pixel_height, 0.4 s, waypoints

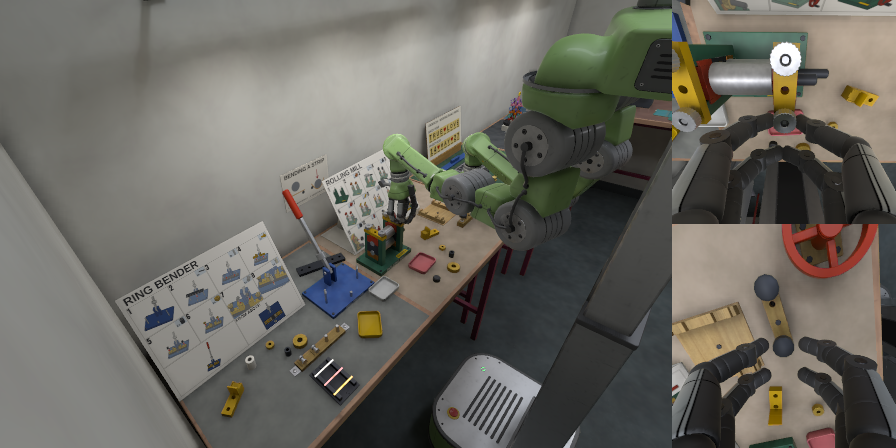R 456 747 1127, -1 100 0, 49 0 -87, 30, tips 18 -23 146, 18 23 146, -18 22 146, -18 -22 147. L 188 677 960, 11 99 -12, 72 0 70, 17, tips 18 17 146, 18 -16 146, -18 -6 142, -18 4 142. Base. Camera 841, -4 58 82, 100 7 0

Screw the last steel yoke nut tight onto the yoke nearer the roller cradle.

R464205095500500500499t500500500i500499499m500500500r500501500 L400219165500593500485t500476489i500533482m500519489r500481489 B500500500
